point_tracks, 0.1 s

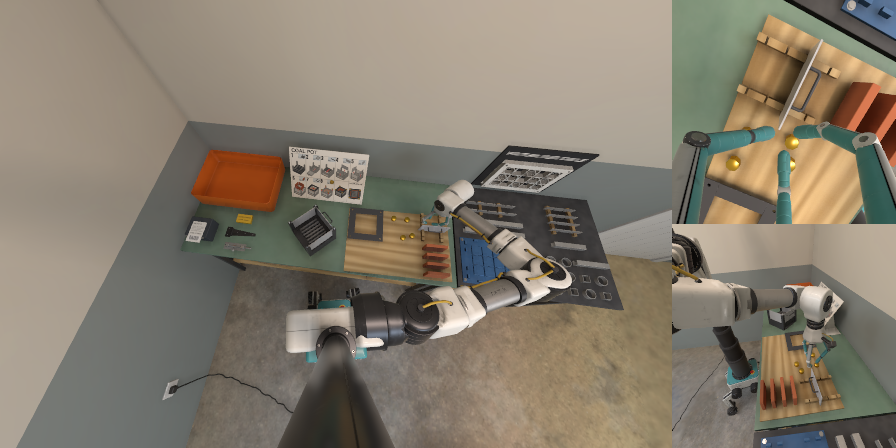R 469 -14 1120, 1 36 93, -20 92 -35, 25, tips 0 -19 199, 17 10 199, -17 10 199. Base. Camera 1975, -1 -39 -92
0: (439.0, 210.2, 1.008)
1: (429.0, 216.0, 1.128)
2: (428.5, 224.3, 1.112)
3: (0.000, -0.019, 0.199)
4: (0.017, 0.010, 0.199)
5: (-0.017, 0.010, 0.199)
base: (0.000, 0.000, 0.000)

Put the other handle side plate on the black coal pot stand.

0: (449.4, 212.7, 1.022)
1: (438.0, 217.9, 1.142)
2: (438.4, 226.3, 1.126)
4: (0.016, 0.009, 0.199)
5: (-0.017, 0.009, 0.200)
